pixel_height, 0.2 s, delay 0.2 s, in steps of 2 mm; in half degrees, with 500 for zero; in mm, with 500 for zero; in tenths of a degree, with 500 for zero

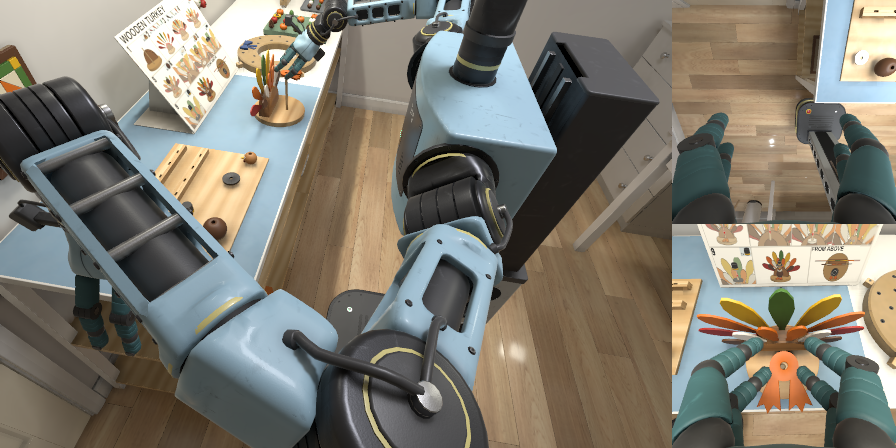R -110 530 1074, -63 77 11, 16 -1 99, 42, tips 19 -29 131, 19 29 131, -19 21 132, -19 -21 131. L -196 395 223, 0 100 0, 15 0 99, 112, tips 19 66 131, 19 -66 131, -19 -66 131, -19 66 131. Base. Camera 1468, 6 75 65, 100 -8 0

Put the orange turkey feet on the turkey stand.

R285070464501501500499t500500500i500500500m500486496r500515495 L144288537 B500500500
